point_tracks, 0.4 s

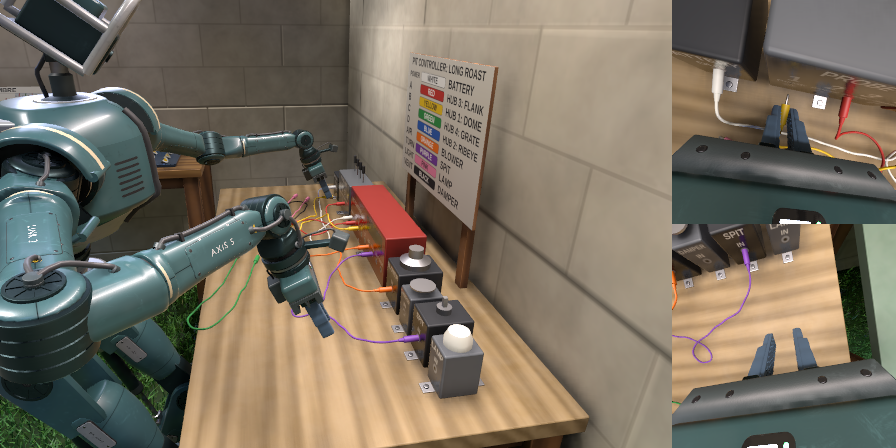R -20 159 740, 39 81 44, 19 39 -90, 26. L -28 -104 1567, 39 82 42, 16 39 -91, 11. Base. Camera 579, 1 -92 -40
0: (290.6, 264.4, 0.687)
1: (320.4, 313.4, 0.760)
2: (325.2, 329.9, 0.719)
10: (312.4, 162.2, 1.517)
11: (327.5, 194.3, 1.553)
12: (326.2, 191.3, 1.581)
base: (0.000, 0.000, 0.000)

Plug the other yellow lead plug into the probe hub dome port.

0: (290.5, 264.3, 0.687)
1: (320.3, 313.3, 0.760)
2: (325.1, 329.8, 0.719)
10: (312.8, 162.5, 1.516)
11: (327.7, 194.0, 1.558)
12: (326.9, 192.1, 1.576)
